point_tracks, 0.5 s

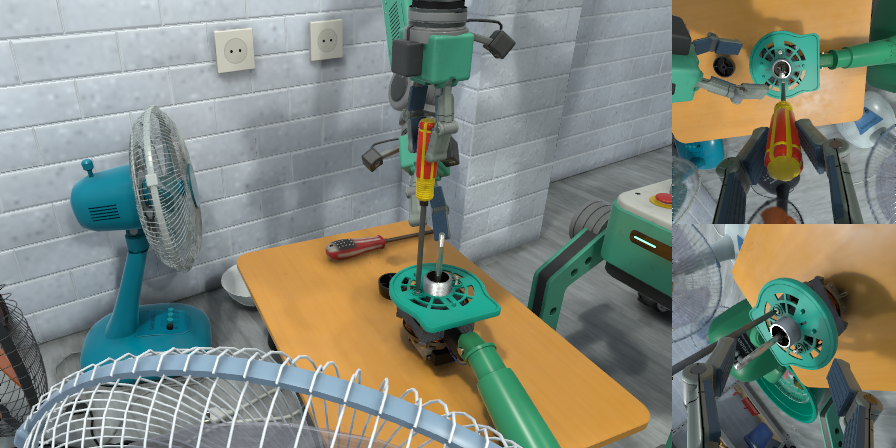R 134 5 804, 3 96 -29, 50 24 83, 80. L 109 -92 682, 0 90 44, 45 40 -80, 24. Base. Camera 788, 0 -89 -46
0: (423.2, 148.3, 0.839)
1: (416.2, 217.7, 0.762)
2: (441.8, 234.2, 0.846)
10: (434.0, 42.4, 0.629)
11: (436.9, 151.6, 0.665)
12: (415.8, 141.1, 0.700)
base: (0.000, 0.000, 0.000)

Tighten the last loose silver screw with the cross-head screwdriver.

0: (423.1, 148.4, 0.839)
1: (416.0, 217.7, 0.762)
2: (441.6, 234.2, 0.846)
10: (434.6, 37.2, 0.627)
11: (431.6, 144.2, 0.672)
12: (421.9, 139.5, 0.688)
